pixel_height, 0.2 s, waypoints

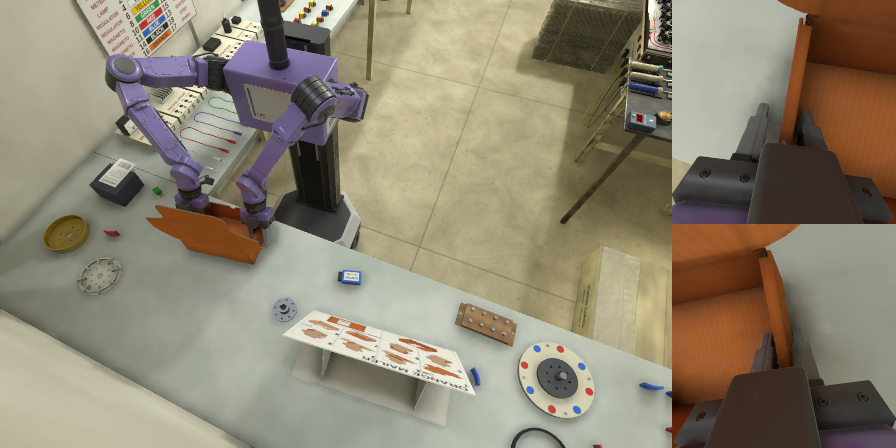R -501 1068 656, -9 92 -38, -97 1 25, 21. L -281 1080 600, 1 89 -46, -96 13 24, 36. Base. Camera 1105, -3 85 52, 100 3 0

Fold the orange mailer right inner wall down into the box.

R195225039492500504489 L261243015497500500500 B500500500
